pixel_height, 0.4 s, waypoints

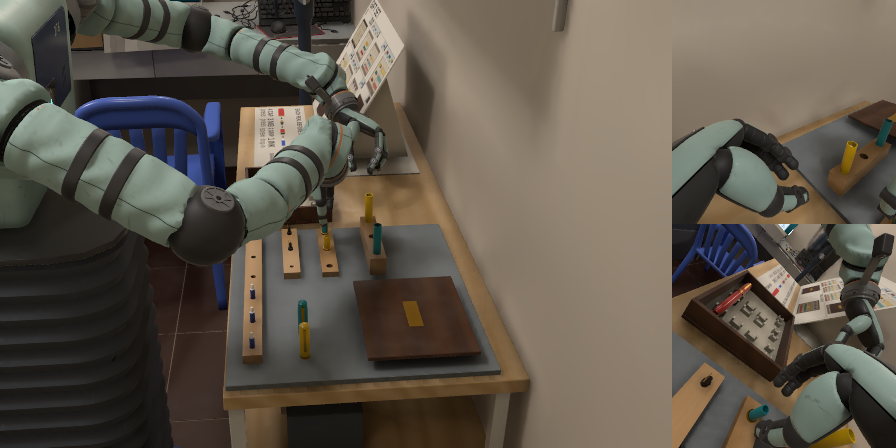R -21 600 1129, 2 100 9, 8 -9 99, 35, tips 12 15 104, 20 63 105, 6 63 106. L 46 565 1237, -12 70 -70, -99 0 17, 17, tips 13 -24 105, 20 -54 106, 5 -54 105. Base. Camera 661, 0 48 88, 100 0 0

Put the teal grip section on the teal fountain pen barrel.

R324222039500500500501t500500500m500500500 L361165094500500500500t500500500
